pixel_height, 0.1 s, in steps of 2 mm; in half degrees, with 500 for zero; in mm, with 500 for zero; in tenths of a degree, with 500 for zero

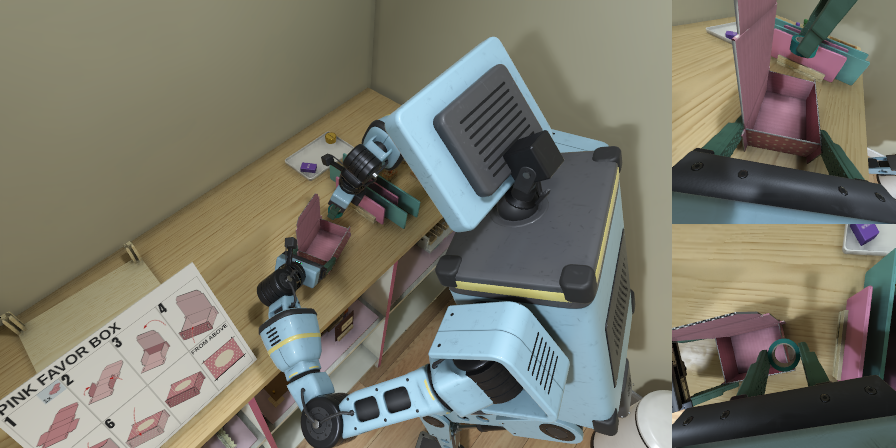R -12 933 806, -31 94 15, 44 0 90, 40. L -69 1003 701, 38 50 78, 90 -1 -43, 92. Base. Camera 1867, -1 78 63, 100 1 0

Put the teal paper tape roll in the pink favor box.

R330226458500500500490 L314255432499500500490 B500500500
